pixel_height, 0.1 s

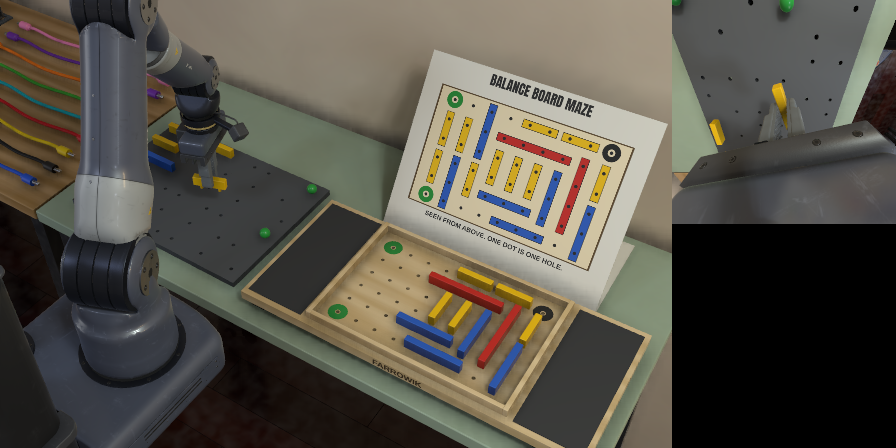R -257 1030 1237, -1 100 -1, -26 -1 -97, 11. Base. Camera 1130, -1 68 73, 100 2 0

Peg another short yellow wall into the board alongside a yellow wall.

R231187101500484500489 B500500500
